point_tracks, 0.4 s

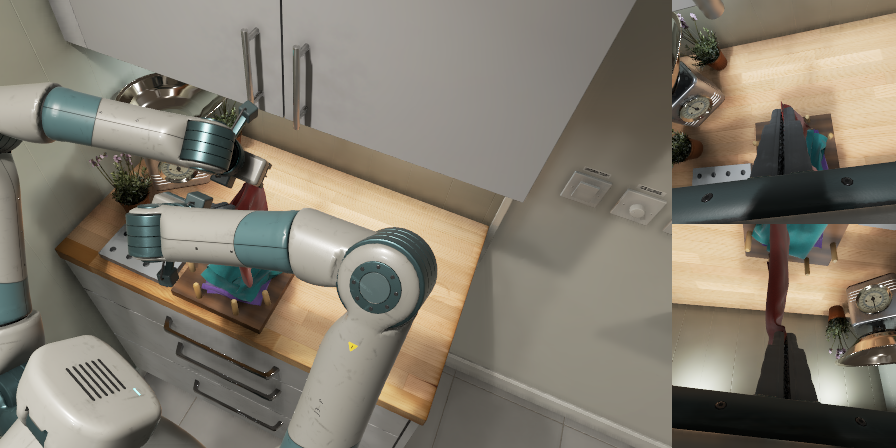R -209 -26 950, 17 -15 97, -92 -39 10, 3. L -170 -102 1007, 8 6 99, 91 40 -10, 2. Base. Camera 1092, 6 -61 -79
0: (197.0, 217.9, 0.834)
1: (230.1, 211.5, 0.949)
2: (219.5, 206.9, 0.952)
10: (233.4, 161.8, 0.887)
11: (255.4, 174.5, 1.006)
12: (245.4, 170.2, 1.008)
base: (0.000, 0.000, 0.000)

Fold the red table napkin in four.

0: (208.1, 217.0, 0.811)
1: (241.0, 210.9, 0.927)
2: (229.1, 205.8, 0.930)
10: (246.0, 159.3, 0.868)
11: (267.7, 172.5, 0.986)
12: (256.4, 167.7, 0.989)
